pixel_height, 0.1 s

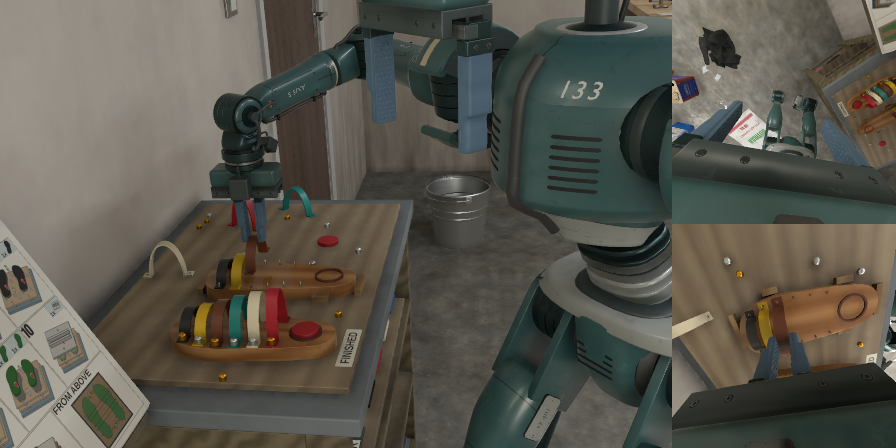R -175 493 1186, 1 100 0, 98 -1 -19, 16. L 61 162 603, 0 100 0, -50 0 87, 110. Base. Camera 605, -3 38 93, 100 7 0

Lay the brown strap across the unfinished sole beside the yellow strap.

R253238102500500501496 L424120443 B500500500
